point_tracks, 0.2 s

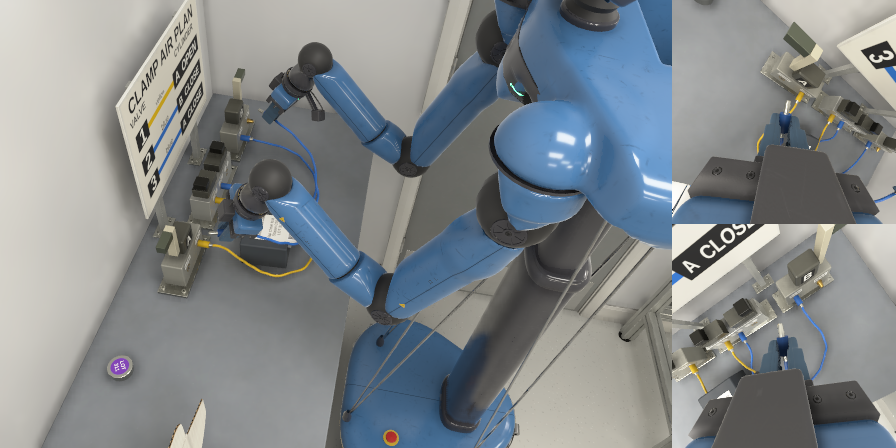R -158 -268 1382, -51 38 77, 51 -60 62, 14. L -223 15 1148, -49 40 77, -17 -91 37, 14. Base. Camera 1109, 8 -64 -77
0: (292.6, 86.4, 1.289)
1: (266.5, 117.3, 1.372)
2: (274.5, 110.6, 1.393)
10: (247.5, 205.2, 1.055)
11: (224.9, 222.7, 1.154)
12: (226.6, 238.2, 1.141)
base: (0.000, 0.000, 0.000)

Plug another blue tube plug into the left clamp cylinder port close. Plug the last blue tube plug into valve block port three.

0: (279.0, 98.7, 1.296)
1: (257.1, 130.8, 1.380)
2: (261.0, 126.1, 1.393)
10: (234.1, 210.7, 1.074)
11: (217.7, 232.8, 1.173)
12: (217.4, 241.7, 1.164)
